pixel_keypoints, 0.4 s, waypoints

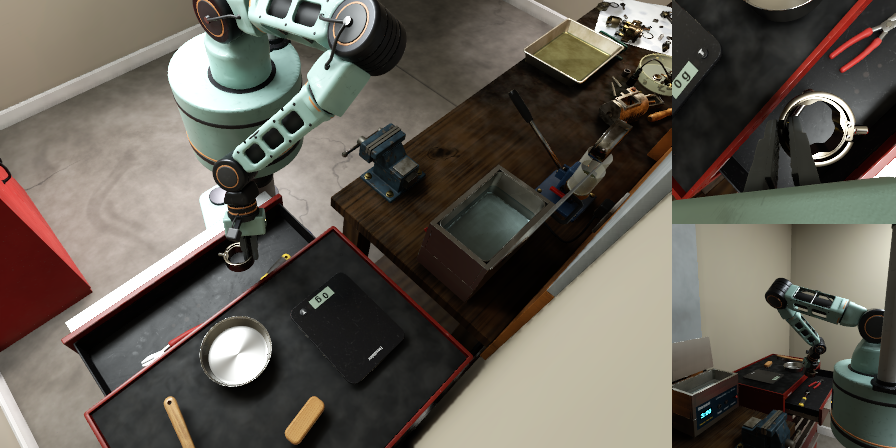R -196 89 1039, 6 88 48, -100 8 -4, 10. Camera 1085, 3 -54 -84

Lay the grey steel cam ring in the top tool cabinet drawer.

R381529564391583573384584573
